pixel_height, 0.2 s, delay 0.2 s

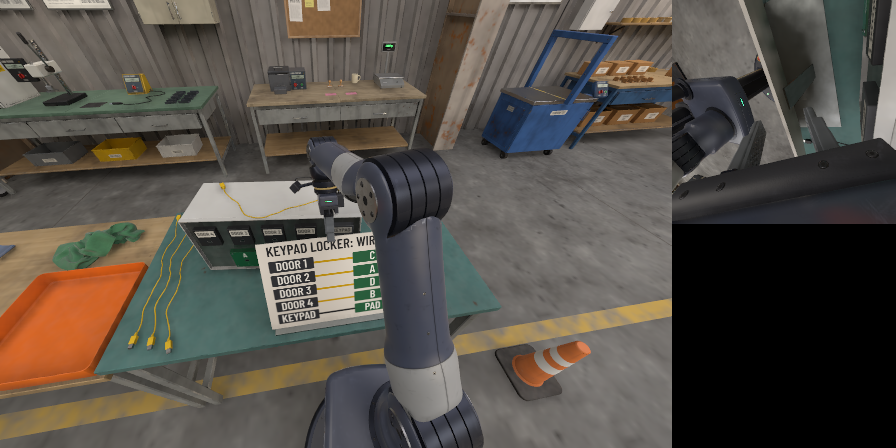R -18 470 436, 7 90 -42, -13 43 89, 50. Base. Head 0 45. Camera 760, 0 70 71, 100 0 0

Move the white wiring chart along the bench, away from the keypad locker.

R330246249500499500482 B500500500 E501500
